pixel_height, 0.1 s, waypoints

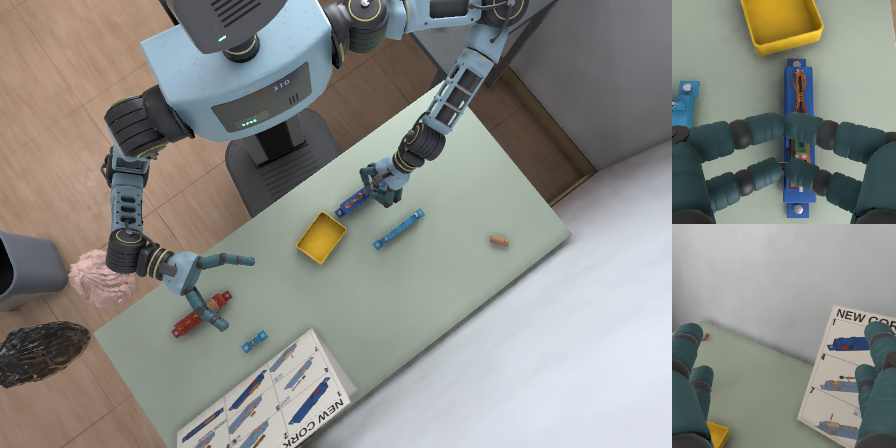R -198 890 -11, 93 8 -36, -36 -4 -93, 112, tips 19 -66 131, 19 66 131, -19 66 131, -19 -66 131. L 88 1151 237, -49 79 -36, -60 0 80, 0, tips 19 7 108, 19 -7 108, -19 -9 109, -19 9 110. Base. Camera 1221, 0 99 14, 100 0 0

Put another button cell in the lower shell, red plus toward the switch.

R233292331r500500500 L367188064501501500500t500499499i500502499m500503498r500497498 B501500500
